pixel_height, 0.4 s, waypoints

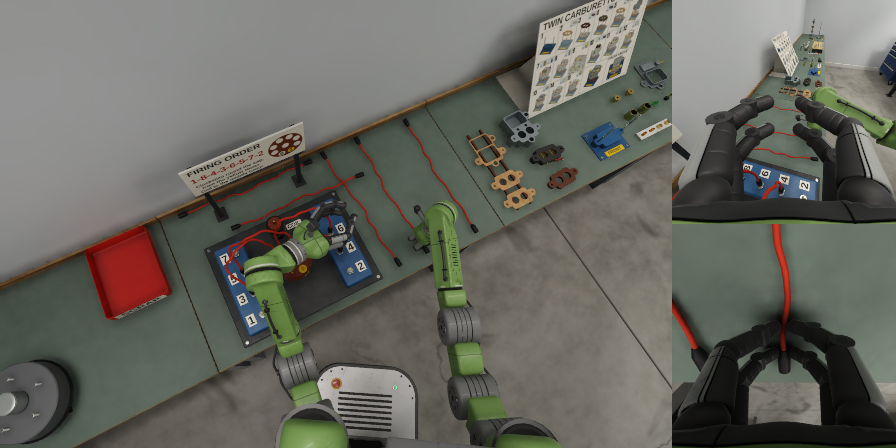R 332 1339 401, 0 100 1, 88 0 48, 6, tips 19 -10 146, 18 12 146, -18 13 147, -18 -14 147. L 49 942 344, 73 25 64, 66 0 -75, 22, tips 18 19 147, 18 -19 147, -18 -19 147, -18 19 147. Base. Camera 1354, 3 95 32, 100 -3 0

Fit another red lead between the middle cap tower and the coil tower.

R420240013500500500494t500507500i500493501m500499499r500500499 L344215412500500500499t500500500i500499500m500499500r500501500 B500500500
